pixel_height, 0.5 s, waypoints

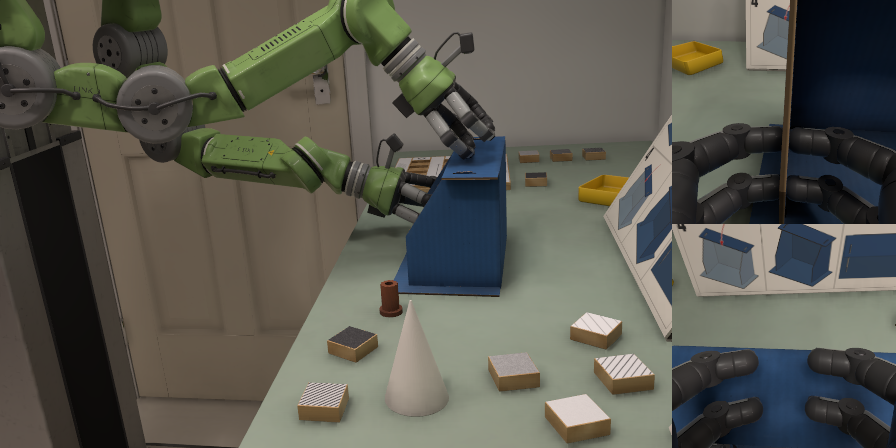R 191 220 951, 63 77 -13, -21 0 -98, 30, tips 18 -23 130, 18 23 130, -18 22 130, -18 -23 130. L 161 347 1061, 92 33 -20, -21 0 -98, 0, tips 18 9 127, 18 -6 128, -18 -7 128, -18 9 128. Base. Camera 397, -3 32 95, 100 9 0

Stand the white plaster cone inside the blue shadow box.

R473123216499500499546t500477516i500523516m500525516r500476516 L450203058500499503518t500511502i500488501m500488501r500510501 B500499500
